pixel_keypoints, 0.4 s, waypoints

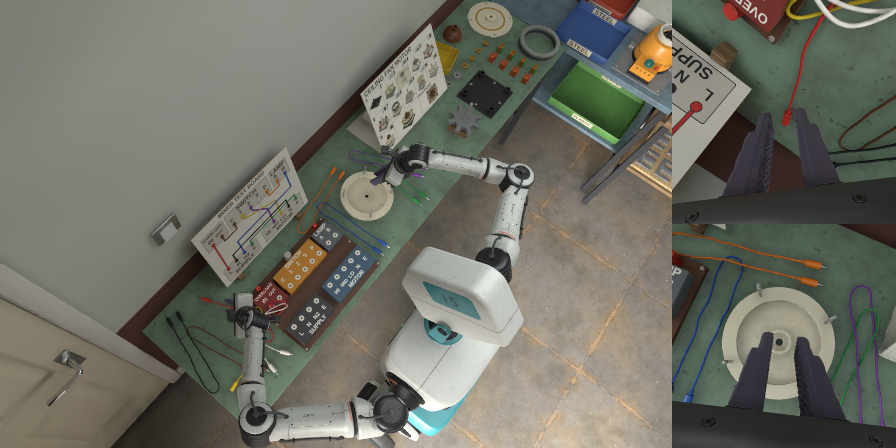R 138 -157 1869, -42 18 89, 41 -83 37, 23. L -340 262 1745, -46 -5 89, 1 100 6, 23. Base. Camera 1825, 5 -39 -92

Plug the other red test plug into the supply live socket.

R557416500537438500541423500 L405616531382623513386604523 B500500500
